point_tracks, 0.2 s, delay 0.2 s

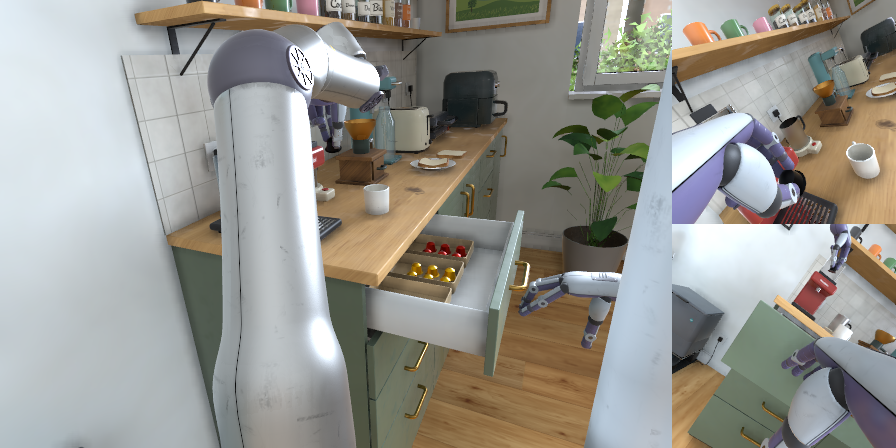R 439 201 801, -31 81 50, -83 -48 27, 106, tips 16 -12 136, 28 115 137, 5 116 138, -18 116 134. L -6 -187 867, 10 73 68, 36 61 -71, 16, tips 17 -35 137, 24 -68 138, 5 -68 138, -11 -28 71. Camera 550, -7 -93 -37
0: (592.4, 279.1, 0.741)
1: (586.0, 341.1, 0.785)
2: (524.5, 306.4, 0.818)
3: (0.016, -0.012, 0.136)
4: (0.028, 0.115, 0.137)
5: (0.005, 0.116, 0.138)
6: (-0.018, 0.116, 0.134)
10: (325.6, 83.3, 0.785)
11: (335.2, 140.6, 0.854)
12: (329.2, 133.0, 0.880)
13: (0.017, -0.035, 0.137)
14: (0.024, -0.068, 0.138)
15: (0.005, -0.068, 0.138)
16: (-0.011, -0.028, 0.071)

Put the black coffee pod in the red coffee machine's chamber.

10: (291.0, 70.4, 0.806)
11: (302.5, 124.9, 0.883)
12: (299.8, 120.3, 0.898)
13: (0.018, -0.046, 0.134)
14: (0.023, -0.062, 0.136)
15: (0.005, -0.063, 0.135)
